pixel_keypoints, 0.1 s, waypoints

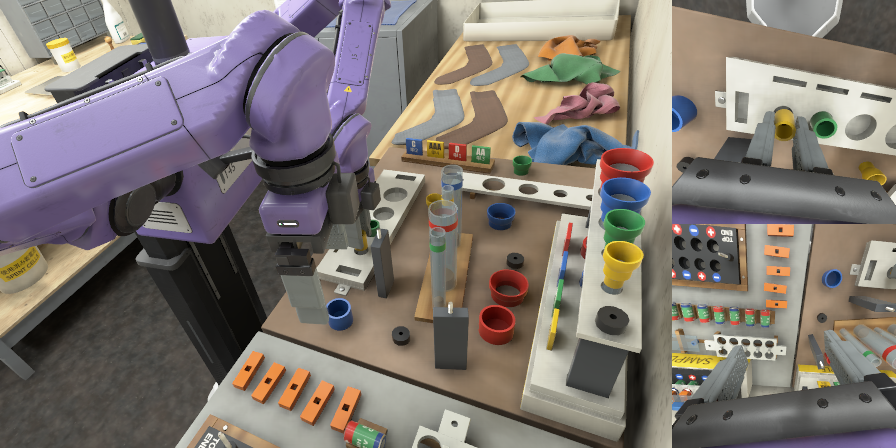R -12 51 461, 16 76 63, 20 -65 74, 94. L 43 21 804, 16 76 63, 45 -62 64, 25. Base. Camera 583, -16 -76 -63

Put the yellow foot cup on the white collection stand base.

R463429501475636500497517501 L513439502527509499518530504 B500500500
